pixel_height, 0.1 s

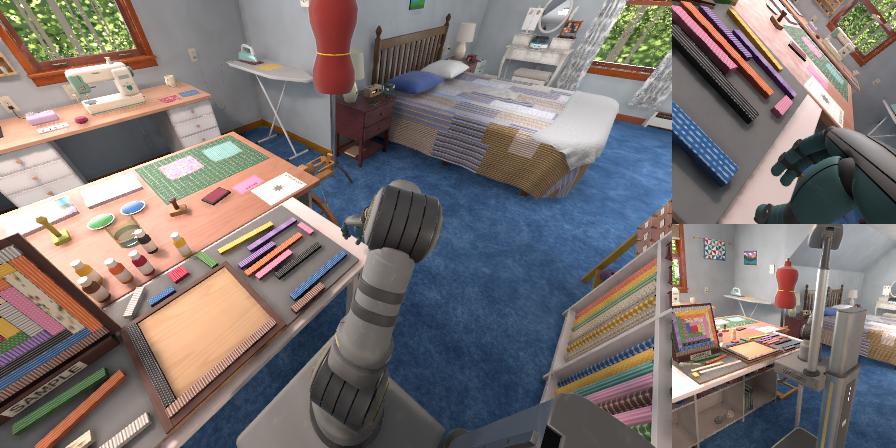R 51 605 553, 0 100 -1, -73 0 68, 28, tips 13 19 104, 20 60 106, 6 60 105. Base. Camera 670, 0 70 72, 100 0 0

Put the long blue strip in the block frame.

R351238067500500500500t500500500i500500500m500500500 B500541500
